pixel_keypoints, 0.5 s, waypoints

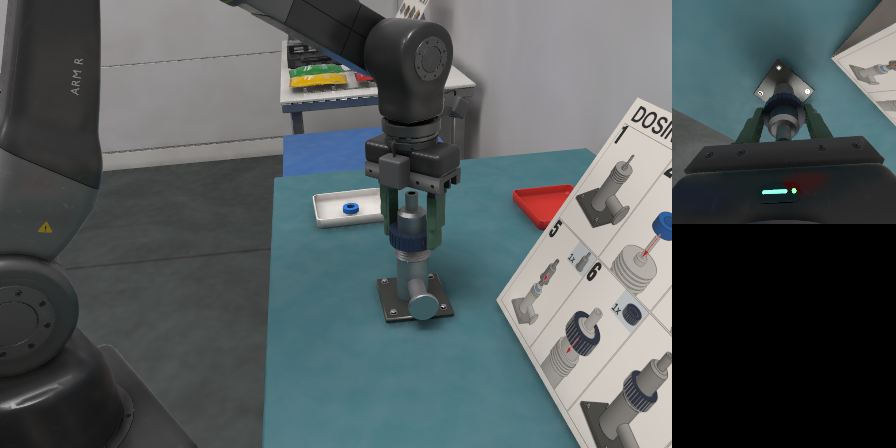R 98 10 753, 7 89 45, 74 26 -62, 56. Camera 461, -7 -89 -45

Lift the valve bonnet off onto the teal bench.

R574366494546487501604514488
